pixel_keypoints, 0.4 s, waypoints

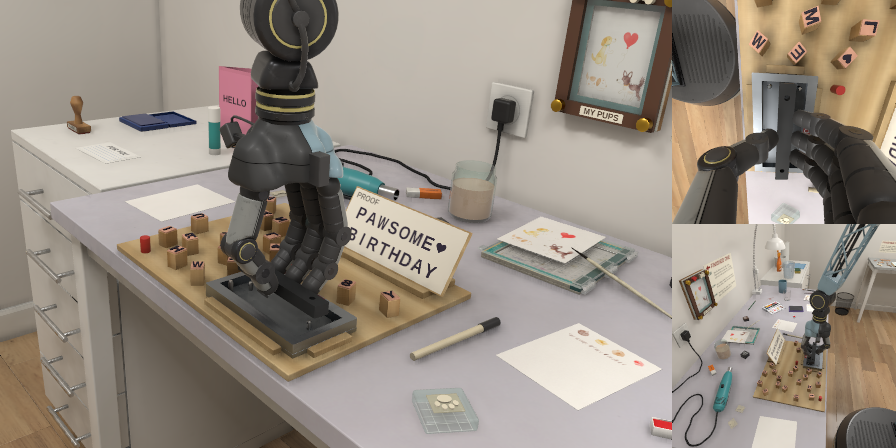R -61 53 754, -5 92 38, 75 -22 63, 15, tips 0 -19 175, 30 19 178, 0 19 178, -30 19 178. Base. Camera 399, 5 -92 -38

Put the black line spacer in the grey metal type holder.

R446419498435576503451569492t500513495i500493498m500494498r500493498 B499500500
